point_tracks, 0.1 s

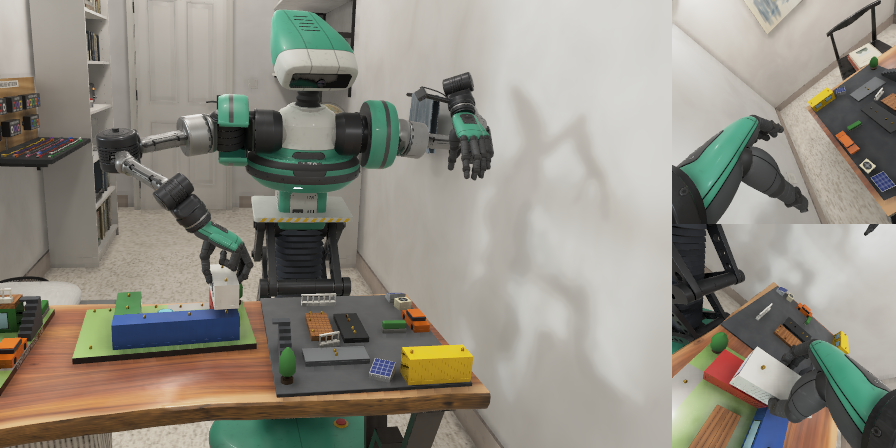R -243 116 1262, -7 96 28, 96 -2 28, 46, tips 16 16 124, 24 77 126, 7 77 125, -10 42 56, -22 42 51. L 297 -130 1387, -6 97 25, -18 -26 95, 96, tips 15 12 123, 21 -106 124, 4 -106 125, -13 -107 122, -28 -104 102. Base. Camera 1336, 5 -97 -25
0: (224.2, 223.4, 1.229)
1: (208.1, 276.8, 1.253)
2: (238.7, 275.5, 1.271)
3: (0.016, 0.016, 0.124)
4: (0.024, 0.077, 0.126)
5: (0.007, 0.077, 0.125)
6: (-0.010, 0.042, 0.056)
7: (-0.022, 0.042, 0.051)
10: (464.6, 118.0, 1.357)
11: (450.2, 164.8, 1.442)
12: (468.6, 172.9, 1.332)
13: (0.015, 0.012, 0.123)
14: (0.021, -0.106, 0.124)
15: (0.004, -0.106, 0.125)
16: (-0.013, -0.107, 0.122)
17: (-0.028, -0.104, 0.102)
base: (0.000, 0.000, 0.000)

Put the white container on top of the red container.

0: (223.9, 223.5, 1.229)
1: (211.6, 276.9, 1.255)
2: (235.2, 275.8, 1.269)
3: (0.017, 0.035, 0.121)
4: (0.023, 0.066, 0.124)
5: (0.006, 0.067, 0.122)
7: (-0.021, 0.042, 0.051)
10: (464.6, 118.0, 1.357)
11: (450.2, 164.8, 1.442)
12: (468.6, 172.8, 1.332)
